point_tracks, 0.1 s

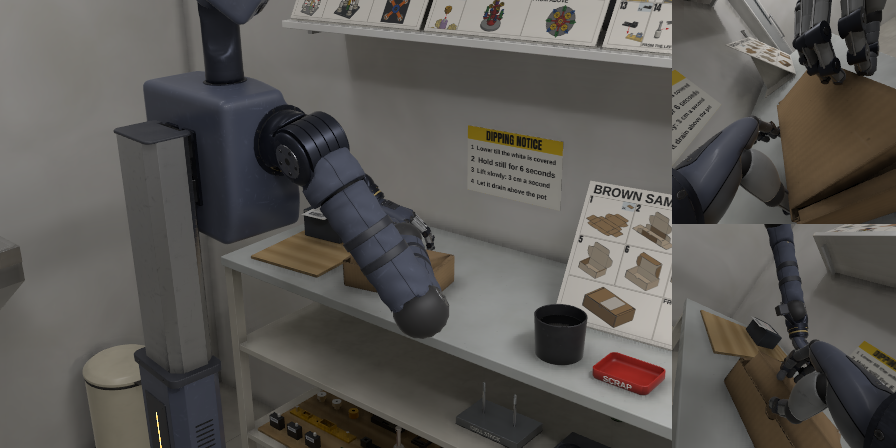R 95 65 2011, -5 59 81, -15 -80 58, 30, tips 15 20 125, 21 58 121, 4 73 125, -13 70 122, -27 72 110. L 166 68 2151, 26 94 23, -83 9 55, 95, tips 13 8 123, 20 -98 126, 4 -106 125, -12 -107 122, -28 -104 102. Base. Camera 878, -4 -93 -36
0: (382.5, 220.4, 1.914)
1: (379.3, 261.1, 1.996)
2: (375.3, 242.8, 2.025)
3: (0.015, 0.020, 0.125)
4: (0.021, 0.058, 0.121)
5: (0.004, 0.073, 0.125)
6: (-0.013, 0.070, 0.122)
7: (-0.027, 0.072, 0.110)
10: (392.0, 204.3, 2.123)
11: (383.4, 253.0, 2.182)
12: (425.1, 249.4, 2.120)
13: (0.013, 0.008, 0.123)
14: (0.020, -0.098, 0.126)
15: (0.004, -0.106, 0.125)
16: (-0.012, -0.107, 0.122)
17: (-0.028, -0.104, 0.102)
base: (0.000, 0.000, 0.000)

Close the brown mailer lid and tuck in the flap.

0: (381.5, 213.5, 1.939)
1: (381.6, 263.3, 1.995)
2: (376.3, 244.0, 2.042)
3: (0.014, 0.019, 0.124)
4: (0.020, 0.083, 0.125)
5: (0.004, 0.074, 0.125)
6: (-0.013, 0.075, 0.122)
7: (-0.027, 0.077, 0.110)
10: (391.4, 205.6, 2.119)
11: (382.9, 254.4, 2.178)
12: (424.6, 250.8, 2.115)
13: (0.019, 0.007, 0.123)
14: (0.023, -0.098, 0.126)
16: (-0.012, -0.106, 0.122)
17: (-0.028, -0.105, 0.103)
